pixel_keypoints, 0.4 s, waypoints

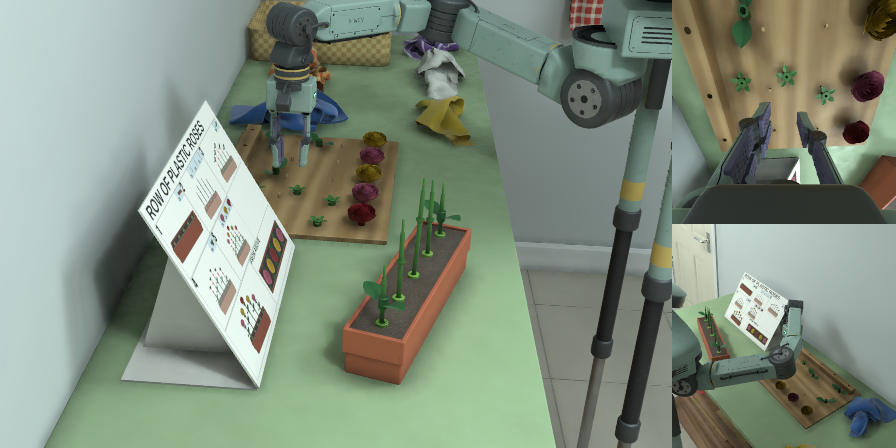R -84 -128 1824, -3 90 44, 99 10 -13, 33. Base. Camera 806, 3 -90 -44

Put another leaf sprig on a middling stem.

R438290575425373575449379571 B500500500
